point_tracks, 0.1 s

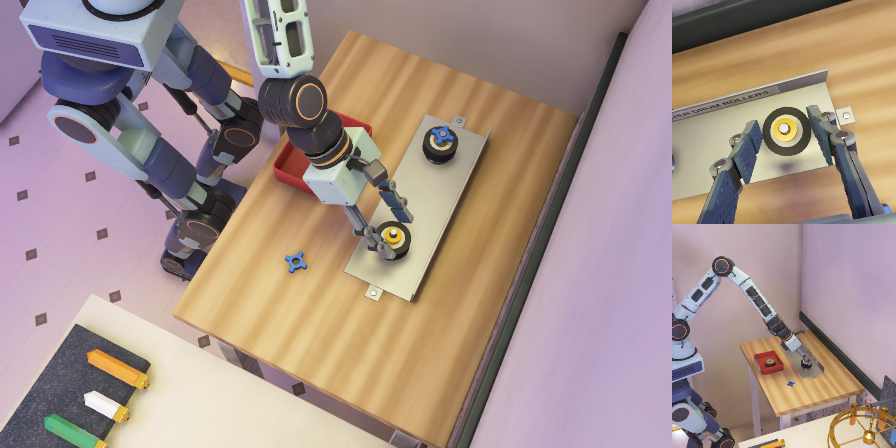R 86 9 1015, 50 59 63, -44 80 -40, 56. Camera 985, 0 -44 -90
0: (353.0, 179.6, 0.939)
1: (400.9, 209.4, 1.030)
2: (380.7, 249.4, 0.999)

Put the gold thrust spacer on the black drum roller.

0: (353.3, 176.2, 0.930)
1: (401.5, 206.6, 1.021)
2: (381.2, 246.8, 0.991)
